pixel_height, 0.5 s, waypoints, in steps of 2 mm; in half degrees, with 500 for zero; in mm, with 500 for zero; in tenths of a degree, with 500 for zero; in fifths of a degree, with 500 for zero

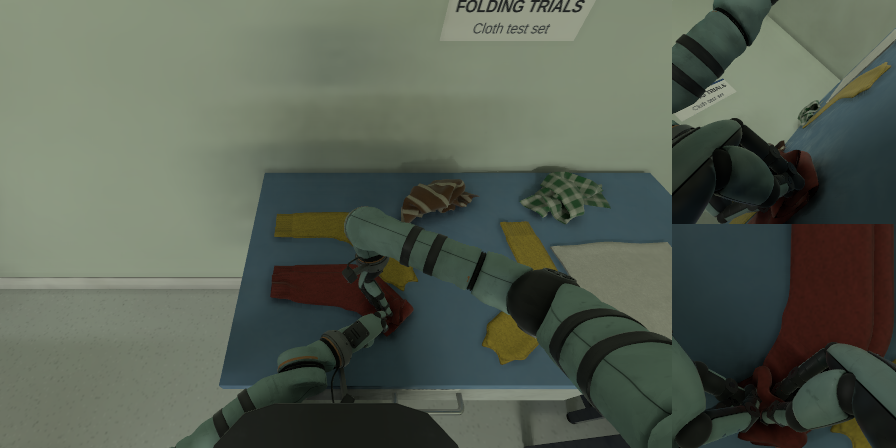R 104 617 263, 52 55 -65, -34 84 43, 0, tips 14 31 106, 18 43 105, 4 43 105. L 96 621 230, 48 79 38, -61 61 -50, 0, tips 11 -40 102, 17 -35 103, 3 -39 105. Base. Head 0 48. Camera 1444, 0 78 63, 100 0 0

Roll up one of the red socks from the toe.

R384308416501500501530t499486498i500520500m500519500 L382325411500500500501t508469479i497521485m501513492 B500500500
